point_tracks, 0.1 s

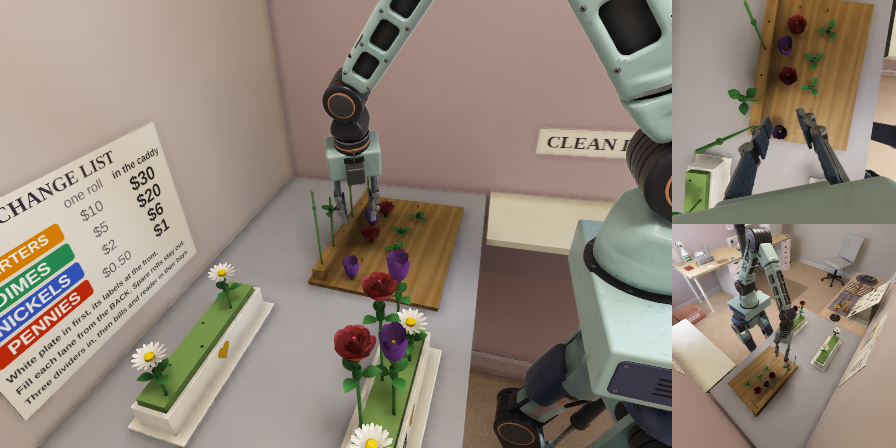R 47 -25 857, 10 65 76, 99 -12 -4, 46. Base. Camera 615, -8 -84 -54
0: (353.3, 168.5, 0.766)
1: (341.8, 212.9, 0.858)
2: (372.7, 209.3, 0.856)
base: (0.000, 0.000, 0.000)

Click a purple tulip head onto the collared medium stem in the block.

0: (346.2, 194.6, 0.757)
1: (336.1, 231.4, 0.858)
2: (367.2, 230.1, 0.850)
